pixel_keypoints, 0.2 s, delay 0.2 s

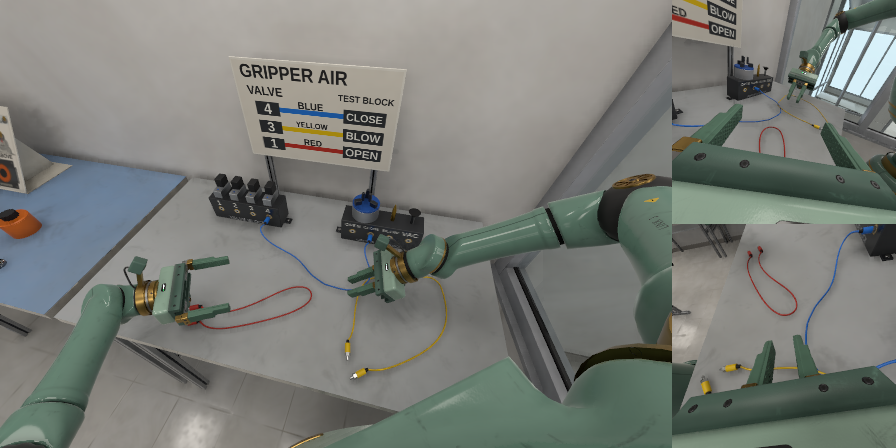R 42 149 646, -77 40 49, 5 -73 68, 27. L -241 127 576, 96 -15 24, 28 70 -66, 110. Base. Camera 654, 0 -69 -72

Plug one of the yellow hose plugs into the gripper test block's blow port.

R556566498517620466512594467 L325604500 B500500500
